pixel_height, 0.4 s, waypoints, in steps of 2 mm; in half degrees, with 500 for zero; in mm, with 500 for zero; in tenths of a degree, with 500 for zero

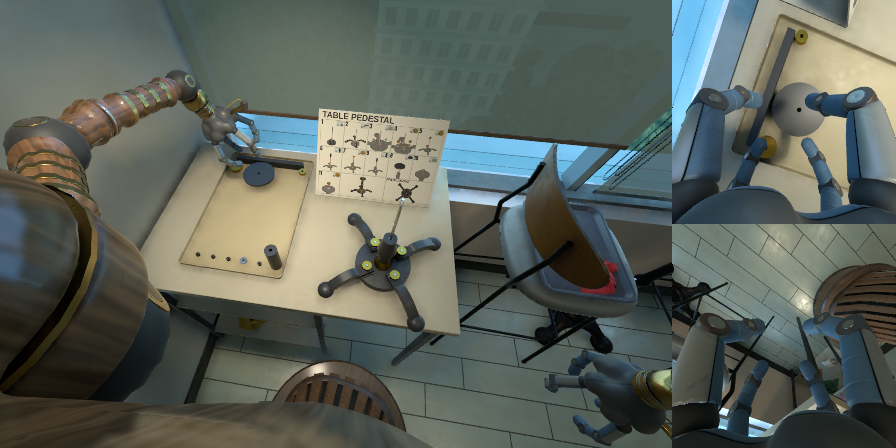R 558 768 30, 0 100 0, -95 0 31, 80, tips 0 -50 179, 50 0 179, 0 50 179, -50 0 179. L -323 723 790, 42 91 5, 76 -33 -55, 87, tips 0 53 178, 54 1 179, 0 -53 178, -54 1 178. Base. Camera 1702, 0 84 55, 100 0 0

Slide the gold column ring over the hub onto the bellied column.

R577394467500500500499i500500500m500500500r500500500 L237150474505495495501t500501500i500500500m500500500r500500500 B500500500
